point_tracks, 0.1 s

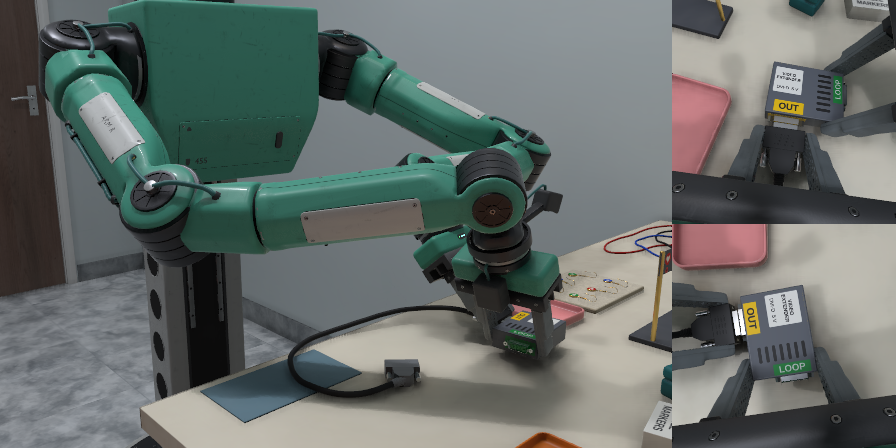R 220 136 780, 28 82 50, 74 15 -66, 59. L 210 117 853, 50 82 -26, -68 19 -71, 39. Camera 346, -1 -97 -23
0: (501.3, 256.0, 0.720)
1: (486.9, 326.6, 0.806)
2: (547.4, 343.8, 0.754)
10: (444.0, 236.1, 0.885)
11: (482.0, 317.5, 0.833)
12: (504.5, 304.8, 0.874)

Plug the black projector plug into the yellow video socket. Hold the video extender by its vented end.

0: (498.9, 255.7, 0.723)
1: (486.2, 326.3, 0.806)
2: (539.0, 341.6, 0.762)
10: (447.9, 237.2, 0.882)
11: (488.9, 317.3, 0.831)
12: (507.6, 306.7, 0.867)
